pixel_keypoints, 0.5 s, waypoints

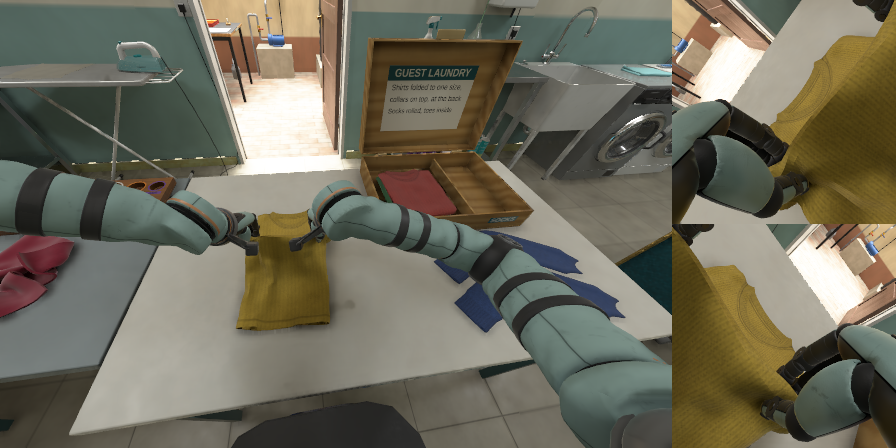R -42 31 525, -3 66 75, -34 -71 61, 2, tips 13 35 103, 18 49 105, 2 50 105. L -190 44 509, -3 66 75, -7 75 -66, 3, tips 14 -34 103, 17 -50 105, 3 -49 104. Base. Head -9 37. Camera 1313, 3 -67 -74

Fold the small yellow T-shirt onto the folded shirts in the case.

R478424401482498420479490414t506534477i498474486m502487493 L390432395408507416411498409t504466478i499526485m501513493 B500500500 E500500
